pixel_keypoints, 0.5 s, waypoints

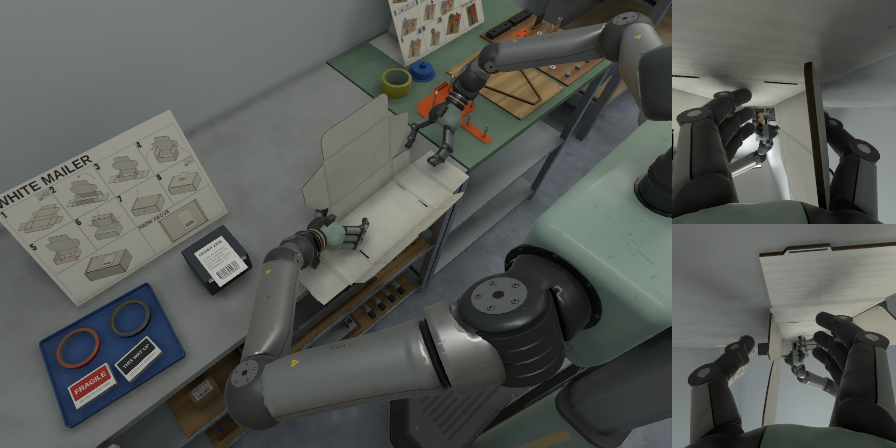R 242 -205 1223, -54 81 23, 70 58 -41, 69, tips 0 -44 145, 23 44 147, 0 43 147, -23 42 147. L 27 -9 1116, 48 -31 82, -81 -51 29, 70, tips 0 45 145, 23 -44 146, 0 -43 147, -23 -43 146. Base. Camera 961, -2 -56 -83

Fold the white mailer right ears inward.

R606343495569387495592410497t500500500i500500500m500500500r500500500 L489525508497487505523513512t500498500i500506502m500500500r500500500 B500500500
